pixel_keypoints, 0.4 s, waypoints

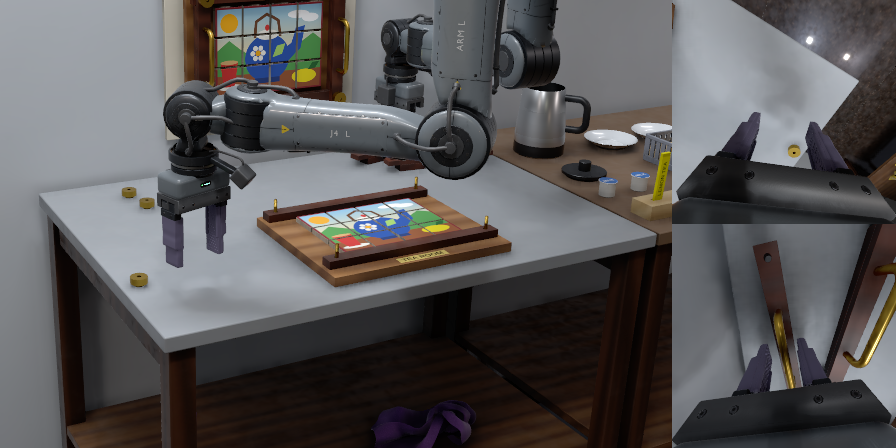R 123 -173 2272, -4 93 37, 65 30 -70, 37. L -202 38 1608, -3 93 37, -69 25 -68, 64. Base. Camera 707, 3 -93 -37

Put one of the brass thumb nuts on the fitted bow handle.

R562293502556377496562381508 L358420500 B500500500
